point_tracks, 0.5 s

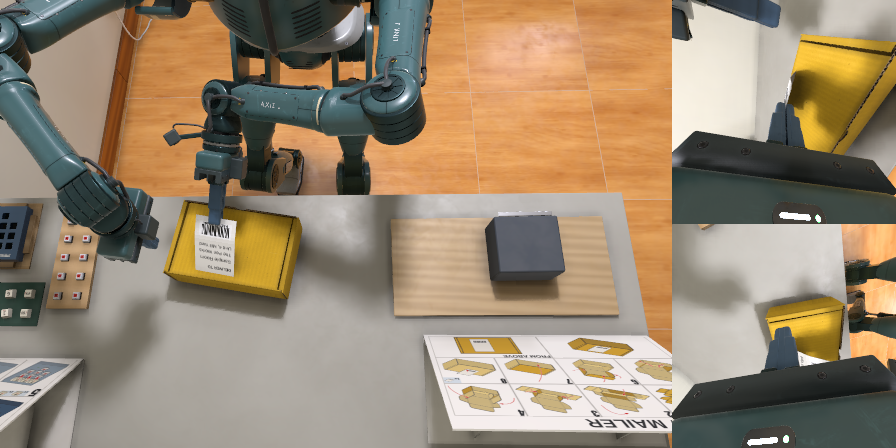R -328 32 873, 5 31 95, 13 -94 31, 0. L -217 -13 893, -14 96 25, 13 -23 96, 0. Base. Camera 985, -4 -32 -95
0: (117.9, 219.0, 0.760)
1: (148.0, 246.3, 0.870)
2: (150.8, 235.5, 0.877)
10: (220.0, 149.8, 0.863)
11: (216.8, 214.9, 0.902)
12: (212.8, 217.3, 0.883)
base: (0.000, 0.000, 0.000)

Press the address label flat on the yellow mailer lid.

0: (169.9, 244.9, 0.779)
1: (194.2, 261.1, 0.895)
2: (196.7, 250.1, 0.899)
10: (227.2, 150.6, 0.901)
11: (223.8, 212.9, 0.941)
12: (220.0, 215.2, 0.921)
